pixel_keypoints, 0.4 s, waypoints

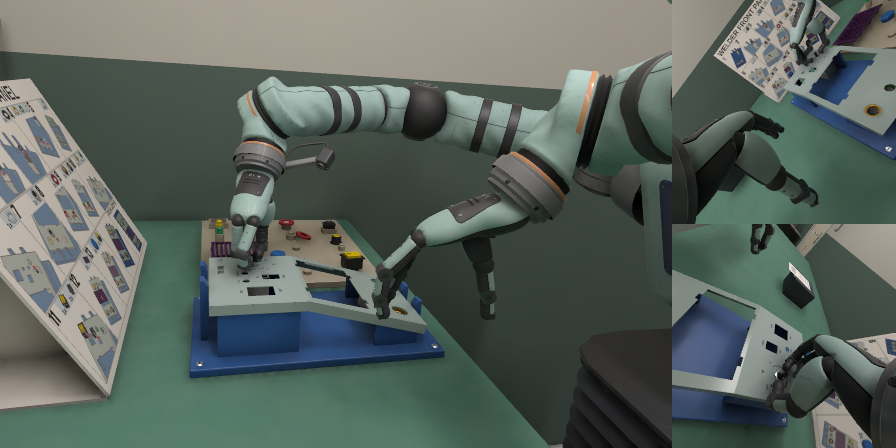R -103 51 607, -7 95 30, -19 28 -94, 9, tips 15 24 90, 14 55 92, 6 37 57. L 90 75 450, -11 95 29, 99 8 9, 81, tips 13 10 103, 17 -88 105, 3 -88 105. Base. Camera 294, 7 -95 -29

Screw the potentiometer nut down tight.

R419418500420554501414569493t500500500i500500500m500500503 L622428498652626499545615499t500501500i500500500m500500500 B500500500
